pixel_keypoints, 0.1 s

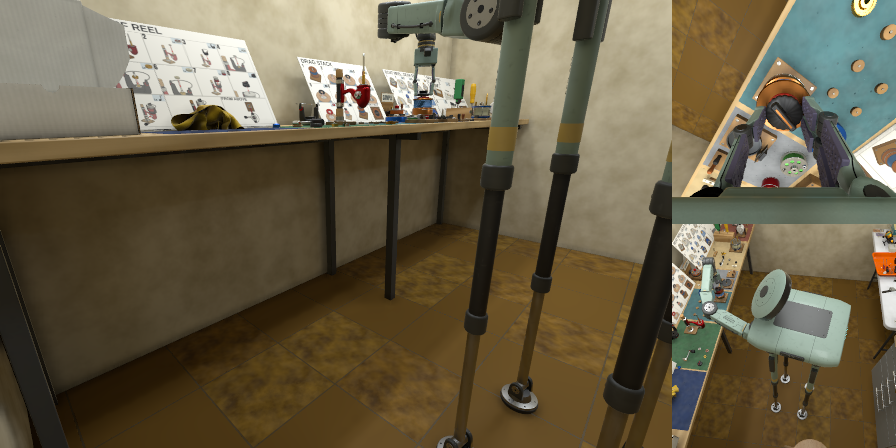R 345 -524 1319, 2 95 30, -99 -3 15, 45. Base. Camera 802, -2 -95 -30

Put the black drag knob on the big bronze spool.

R588250501592300497579301503 B500500500
